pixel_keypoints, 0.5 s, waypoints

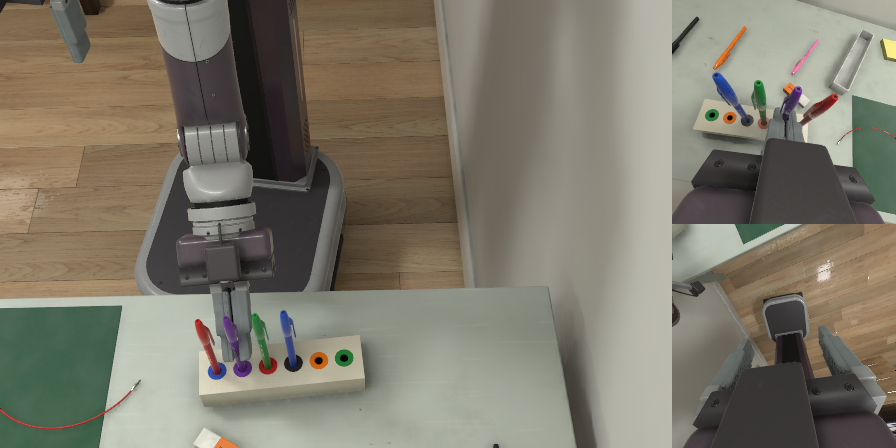R -321 -193 848, 4 56 83, -99 -11 12, 94. L -105 130 846, 10 99 9, -100 10 -1, 6. Camera 847, -4 -56 -83

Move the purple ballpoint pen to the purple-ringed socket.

R154111500 L389516501381685501420679501
